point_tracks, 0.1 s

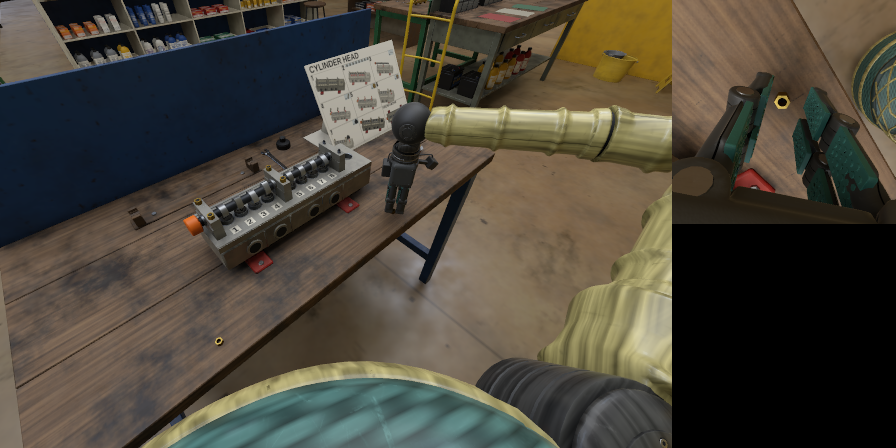R 163 -59 782, -1 68 73, -17 72 -67, 30. Base. Camera 571, 0 -68 -73
0: (401.8, 165.3, 0.694)
1: (394.3, 195.5, 0.799)
2: (393.8, 207.7, 0.766)
base: (0.000, 0.000, 0.000)

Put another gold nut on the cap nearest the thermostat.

0: (401.4, 166.1, 0.696)
1: (394.4, 196.1, 0.801)
2: (392.9, 208.1, 0.768)
